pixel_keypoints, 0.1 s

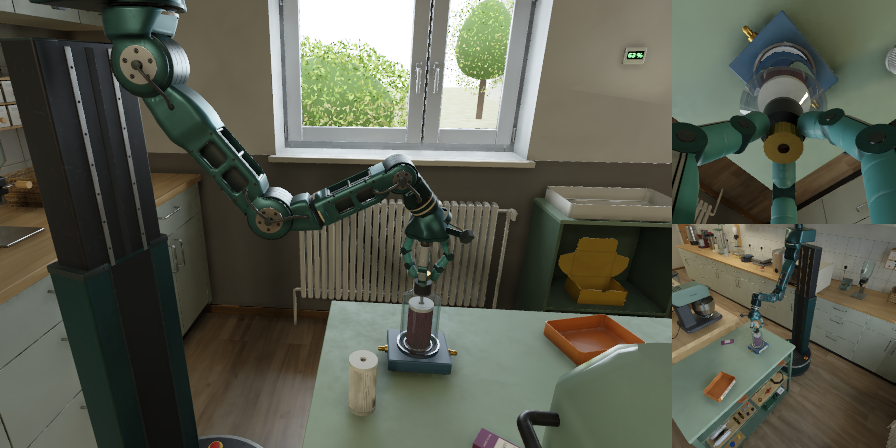R 193 112 894, 0 93 36, -98 8 -19, 27, tips 0 -21 153, 18 10 153, -21 12 152. Base. Camera 640, 0 -94 -35

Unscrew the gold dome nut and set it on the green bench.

R591499500593574498580576502t500508496i489493494m513493494 B500500500
